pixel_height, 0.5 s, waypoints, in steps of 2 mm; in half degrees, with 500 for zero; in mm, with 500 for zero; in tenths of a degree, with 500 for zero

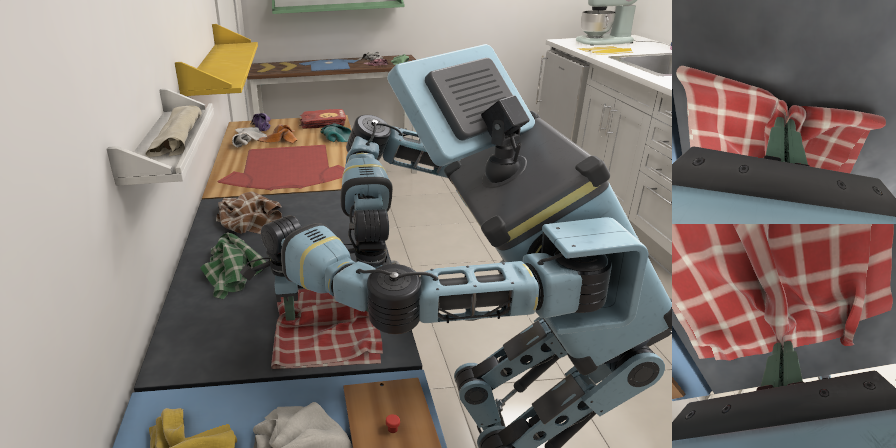R 48 757 1034, -2 100 0, -8 0 100, 2. L -137 764 1020, 0 100 0, -7 0 100, 2. Base. Camera 1600, -2 46 89, 100 4 0

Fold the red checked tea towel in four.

R368306419500500500498 L289315415500500500499 B500500500
